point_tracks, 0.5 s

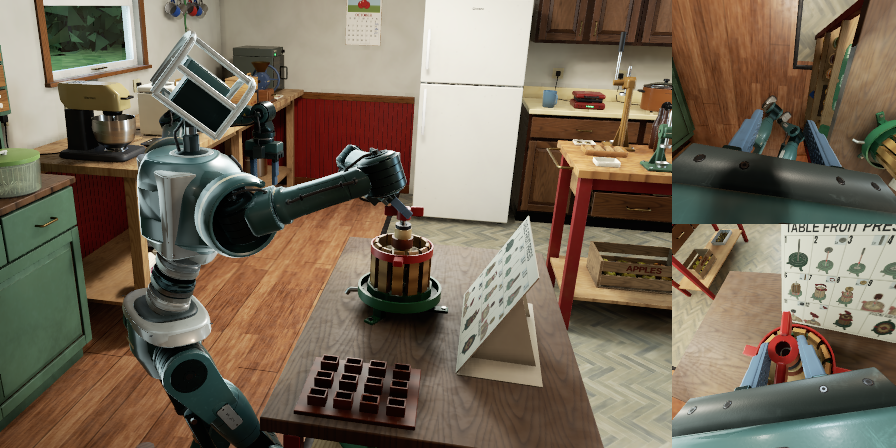R 181 -36 1633, 69 61 40, 23 34 -91, 37. L -221 -137 1903, -2 94 34, 93 14 -33, 58. Base. Camera 799, 2 -94 -34
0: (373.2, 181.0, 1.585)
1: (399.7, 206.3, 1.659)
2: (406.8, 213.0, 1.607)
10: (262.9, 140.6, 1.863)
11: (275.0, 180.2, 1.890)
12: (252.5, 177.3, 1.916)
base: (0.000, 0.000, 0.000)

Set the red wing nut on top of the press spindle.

0: (372.4, 176.3, 1.617)
1: (403.8, 207.3, 1.642)
2: (403.2, 209.8, 1.622)
10: (262.9, 140.5, 1.862)
11: (275.1, 180.1, 1.890)
12: (252.6, 177.3, 1.916)
